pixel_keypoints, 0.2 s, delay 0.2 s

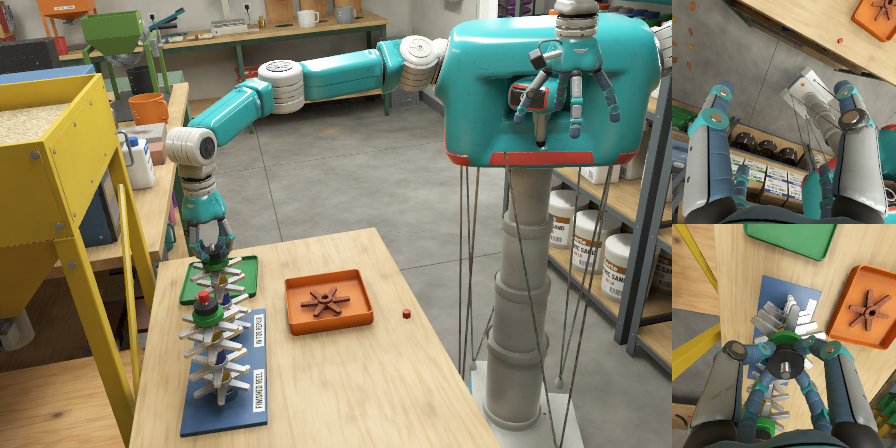R -242 52 1109, 8 89 45, 91 12 -39, 32, tips 0 -21 122, 23 0 122, 0 24 123, -22 0 123. L 372 -173 915, 8 89 46, -98 -1 19, 126, tips 0 73 123, 73 0 123, 0 -73 123, -73 0 123. Base. Camera 1597, -8 -89 -46

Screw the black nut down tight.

R365454499376532504377544493t500515492i476501487m501476488r522501488 L736225499681341499776337499 B500500500
